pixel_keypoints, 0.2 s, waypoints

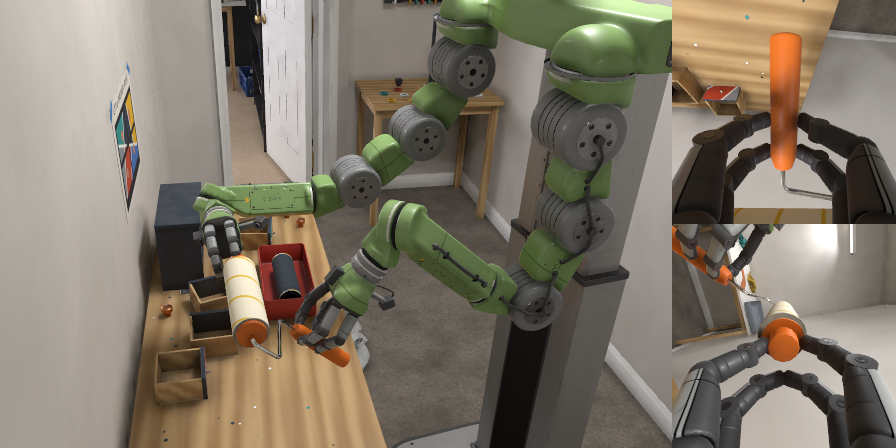R -191 72 1136, 24 46 -86, -12 -86 -49, 26, tips 18 -20 146, 18 23 147, -18 5 140, -18 -6 140. L -45 193 1110, -61 75 25, 23 47 -85, 21, tips 18 18 146, 18 -19 146, -18 -18 146, -18 18 146. Base. Camera 938, 1 -88 -48

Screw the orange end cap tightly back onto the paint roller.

R387517504399572502388556508t500524489i500462479m500482490r500518490 L517590500475671505472658494t500477489i501534482m499536480r501464479 B500500500
